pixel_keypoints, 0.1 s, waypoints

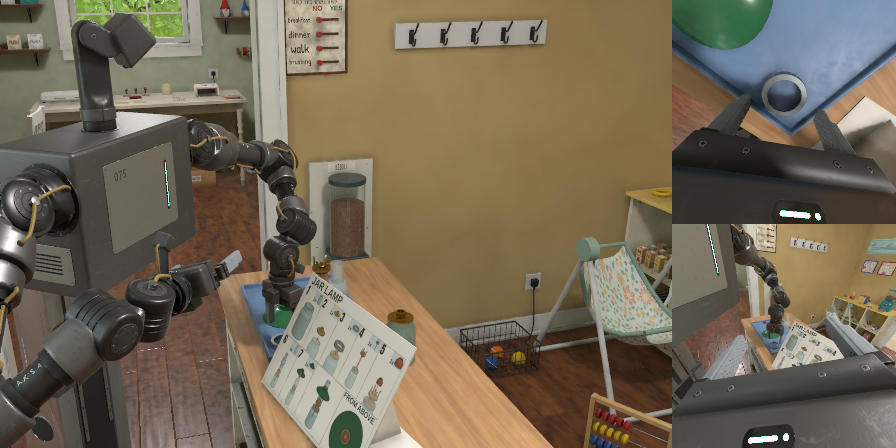R -230 73 1187, 24 -26 93, 93 -23 -30, 110. L -141 269 1797, 0 94 34, 73 23 -65, 89. Camera 1712, -1 -94 -34

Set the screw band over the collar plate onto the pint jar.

R339596500 L446588500461659500433639500
